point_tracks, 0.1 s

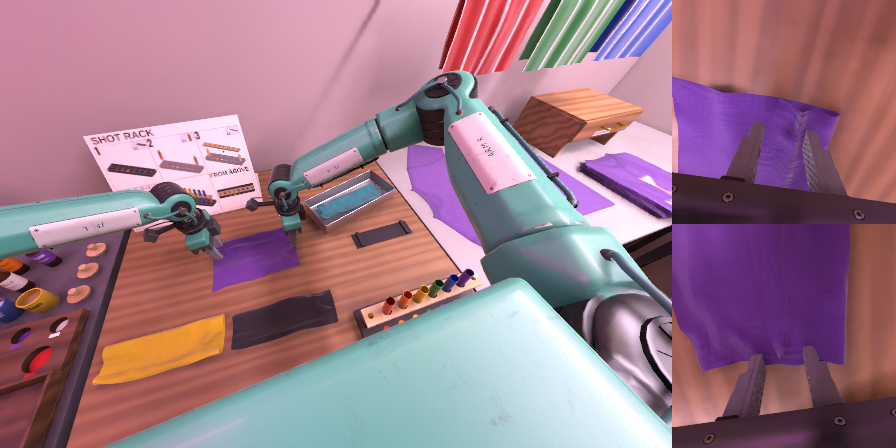R -139 38 703, -6 66 75, -33 -72 61, 36. L -351 77 665, 7 61 79, -33 -73 60, 36. Base. Camera 1418, 0 -64 -77
0: (287.0, 207.8, 0.613)
1: (292.6, 241.8, 0.686)
2: (288.9, 228.4, 0.720)
10: (194.1, 224.4, 0.571)
11: (216.7, 241.6, 0.682)
12: (216.9, 256.7, 0.648)
base: (0.000, 0.000, 0.000)

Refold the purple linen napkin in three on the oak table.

0: (287.1, 207.9, 0.608)
1: (292.7, 242.2, 0.681)
2: (289.0, 228.7, 0.715)
10: (193.1, 224.5, 0.565)
11: (216.0, 241.3, 0.677)
12: (216.3, 257.6, 0.641)
